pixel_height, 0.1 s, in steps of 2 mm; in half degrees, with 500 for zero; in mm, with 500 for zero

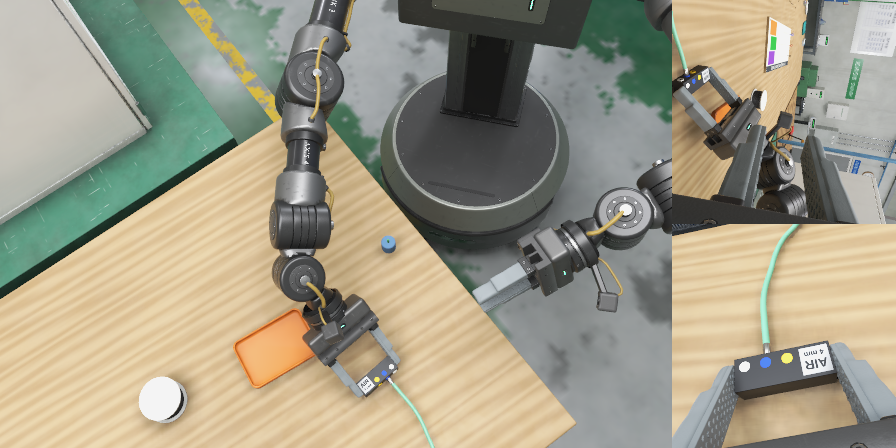R -63 1065 195, 51 60 -61, -77 0 -64, 69. L 104 884 260, -88 21 -43, -25 -97 4, 28. Camera 1934, -11 91 39, 99 12 0

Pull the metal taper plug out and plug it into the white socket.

R373369440500500500490 L483300522
